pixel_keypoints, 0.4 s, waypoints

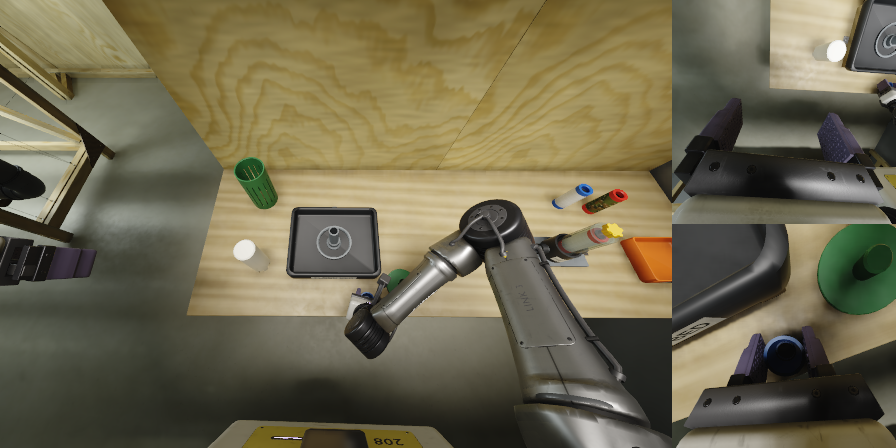R 90 216 652, 14 -11 98, 96 24 -11, 43. L -404 49 313, 4 19 98, 99 10 -6, 94. Base. Head 2 66. Camera 713, 0 -41 -91

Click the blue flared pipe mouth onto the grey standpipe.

R530641497522605496538613498 B500500500
